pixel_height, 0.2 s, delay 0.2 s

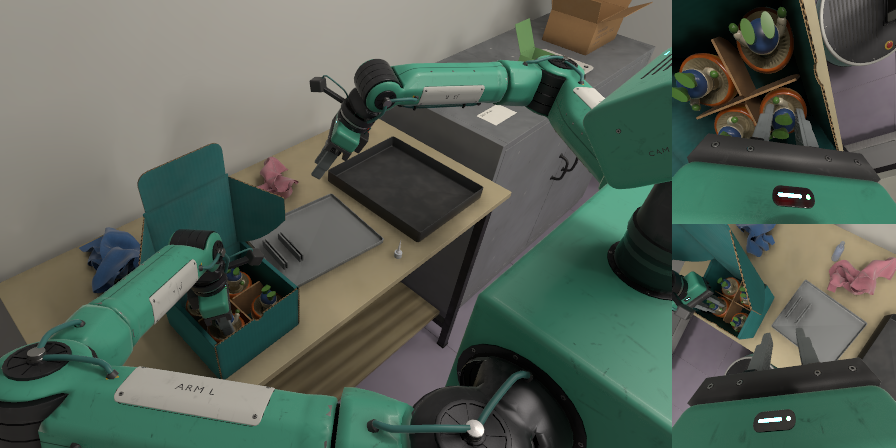R -6 596 823, -47 88 3, 12 3 99, 35. L -178 813 595, 14 99 4, 25 1 -97, 30. Base. Camera 906, 3 68 74, 100 -4 0

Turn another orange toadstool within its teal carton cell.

R319165310 L227319091500500500496 B500500500
